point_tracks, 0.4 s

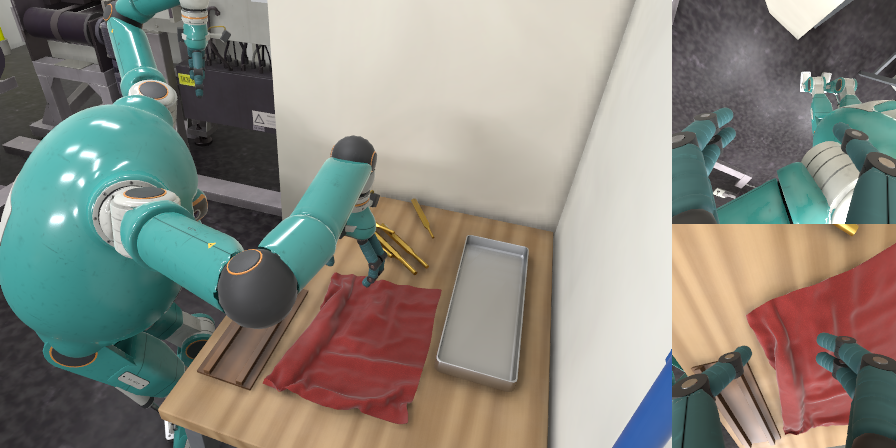R 26 82 941, -1 80 60, 85 33 -42, 69, tips 0 -44 146, 12 43 147, -12 43 146. L -349 -359 1270, -10 82 57, 25 58 -78, 106, tips 0 62 145, 12 -61 146, -12 -61 146. Base. Camera 1583, 1 -80 -60
0: (350.5, 215.0, 0.869)
1: (328.7, 258.1, 0.960)
2: (369.5, 275.5, 0.923)
3: (0.000, -0.044, 0.146)
4: (0.012, 0.043, 0.147)
5: (-0.012, 0.043, 0.146)
10: (194.7, 32.6, 1.202)
11: (198.4, 90.7, 1.221)
12: (196.4, 72.9, 1.320)
13: (0.000, 0.062, 0.145)
14: (0.012, -0.061, 0.146)
15: (-0.012, -0.061, 0.146)
base: (0.000, 0.000, 0.000)

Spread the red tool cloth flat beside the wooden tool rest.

0: (346.6, 225.9, 0.850)
1: (322.7, 271.7, 0.935)
2: (368.5, 284.4, 0.909)
3: (0.000, -0.044, 0.145)
10: (194.7, 32.8, 1.202)
11: (198.4, 90.9, 1.221)
12: (196.4, 73.0, 1.320)
13: (0.000, 0.063, 0.145)
14: (0.012, -0.061, 0.147)
